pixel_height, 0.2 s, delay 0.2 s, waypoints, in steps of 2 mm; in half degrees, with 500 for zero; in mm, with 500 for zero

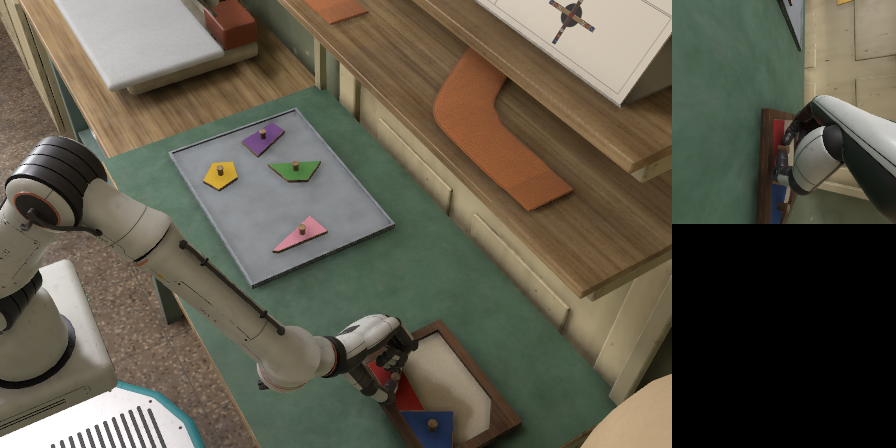R 113 1155 695, 64 75 -18, 27 -1 96, 2, tips 25 48 155, 26 80 157, 9 62 101, -14 58 90, -30 56 82. Camera 1980, 0 73 68, 100 0 0

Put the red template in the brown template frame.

R399379412500499501512t500492500i499512500m500500501r500500501l501500500
